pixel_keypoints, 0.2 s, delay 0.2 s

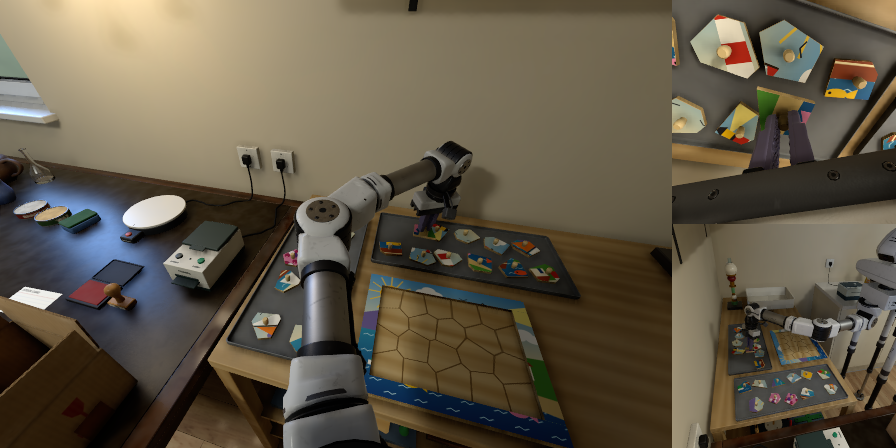R 256 7 768, -3 68 73, -97 14 -18, 11. Base. Camera 560, 0 -78 -62

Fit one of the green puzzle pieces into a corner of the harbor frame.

R629494352611542369606548361 B500500500
